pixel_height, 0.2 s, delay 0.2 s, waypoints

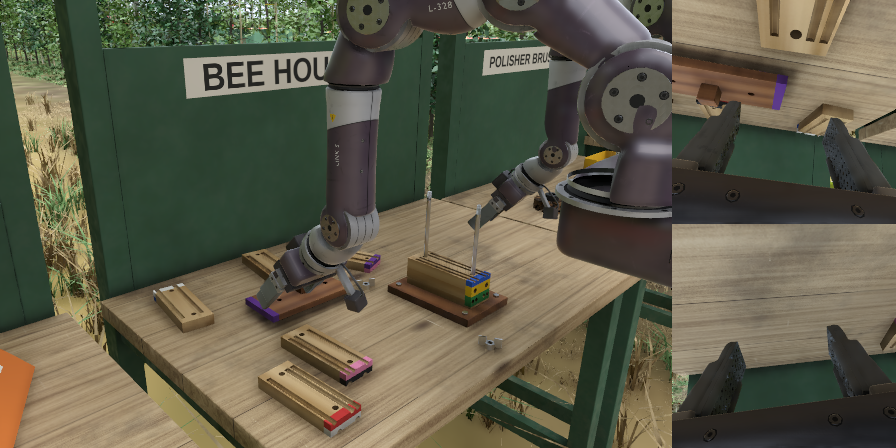R 335 430 1218, -52 77 37, -59 -1 -81, 76. L -80 425 845, -44 73 53, -76 0 -65, 76. Base. Camera 514, 0 34 94, 100 0 0

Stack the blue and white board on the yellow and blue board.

R482217085499500499500 L230290080497500498500 B501499500
